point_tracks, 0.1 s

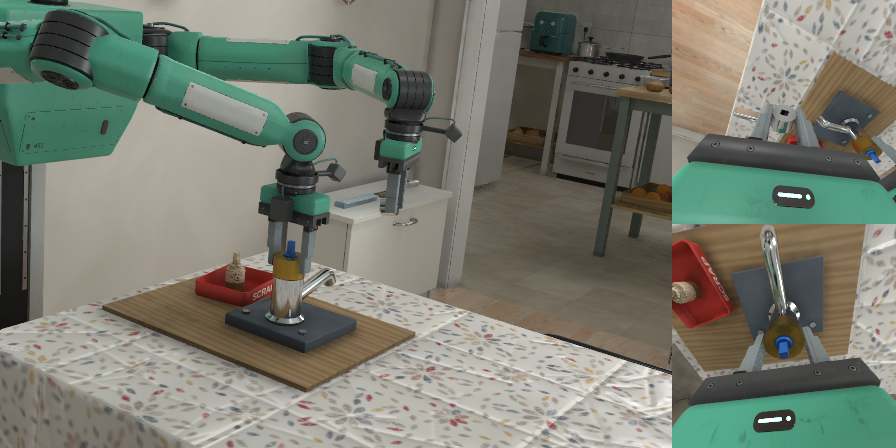R -77 61 1522, -10 96 26, 82 23 -52, 54. L 107 -37 1688, -10 96 26, -35 22 -91, 33. Base. Camera 595, 10 -96 -26
0: (294.7, 189.7, 1.491)
1: (270.9, 254.7, 1.542)
2: (306.5, 265.8, 1.503)
10: (401.2, 138.2, 1.657)
11: (389.3, 205.6, 1.664)
12: (397.7, 199.9, 1.713)
base: (0.000, 0.000, 0.000)

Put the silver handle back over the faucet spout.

0: (295.0, 189.3, 1.490)
1: (265.5, 252.8, 1.546)
2: (312.6, 266.9, 1.498)
10: (398.0, 135.4, 1.649)
11: (387.0, 201.2, 1.670)
12: (390.0, 199.2, 1.688)
